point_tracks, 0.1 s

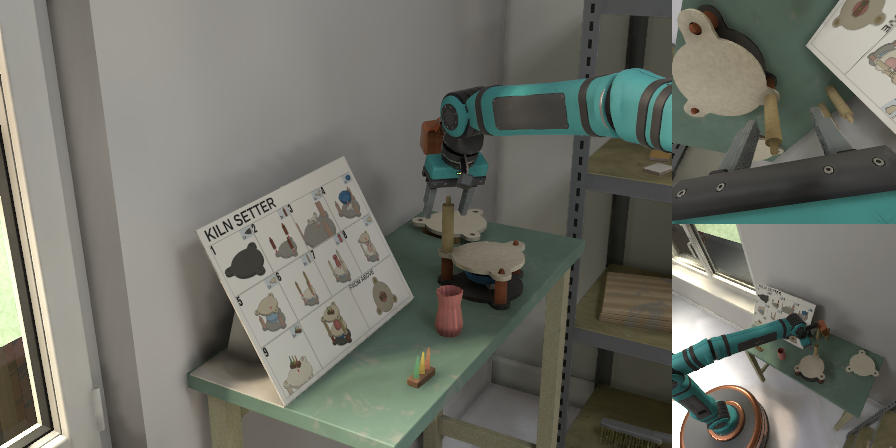R 213 -28 1697, -11 76 64, -96 8 -26, 63. Camera 789, -3 -93 -37
0: (456.8, 158.4, 1.620)
1: (464.3, 206.9, 1.708)
2: (424.4, 210.0, 1.686)

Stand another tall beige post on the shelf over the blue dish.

0: (445.4, 152.4, 1.636)
1: (457.7, 207.5, 1.704)
2: (416.4, 208.7, 1.689)
